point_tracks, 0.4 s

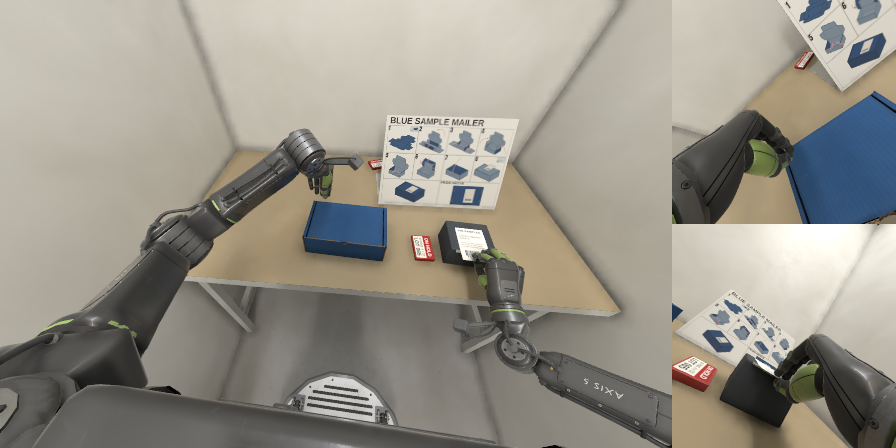R 374 90 588, 14 -31 94, 8 -94 -32, 0, tips 15 37 124, 21 52 126, 4 52 125, -13 50 123, -28 49 109. L -30 -89 653, 0 66 75, -16 74 -65, 0, tips 15 -41 123, 21 -51 126, 4 -50 125, -13 -51 122, -28 -53 109. Base. Head 7 49. Camera 584, 0 -66 -75
0: (503.5, 282.9, 0.475)
1: (476.2, 260.8, 0.592)
2: (478.4, 254.0, 0.585)
3: (0.015, 0.037, 0.124)
4: (0.021, 0.052, 0.126)
5: (0.004, 0.052, 0.125)
6: (-0.013, 0.050, 0.123)
7: (-0.028, 0.049, 0.109)
10: (323.1, 155.8, 0.563)
11: (324.1, 194.6, 0.646)
12: (325.4, 190.1, 0.659)
13: (0.015, -0.041, 0.123)
14: (0.021, -0.051, 0.126)
15: (0.004, -0.050, 0.125)
16: (-0.013, -0.051, 0.122)
17: (-0.028, -0.053, 0.109)
base: (0.000, 0.000, 0.000)
head: (0.117, 0.850)

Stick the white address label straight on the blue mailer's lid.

0: (504.4, 282.1, 0.473)
1: (476.8, 260.1, 0.589)
2: (479.1, 253.1, 0.583)
3: (0.016, 0.050, 0.120)
4: (0.020, 0.044, 0.123)
5: (0.004, 0.046, 0.123)
6: (-0.012, 0.046, 0.121)
10: (323.2, 155.8, 0.563)
11: (324.2, 194.6, 0.646)
12: (325.5, 190.1, 0.659)
13: (0.016, -0.045, 0.123)
14: (0.021, -0.048, 0.125)
15: (0.004, -0.049, 0.125)
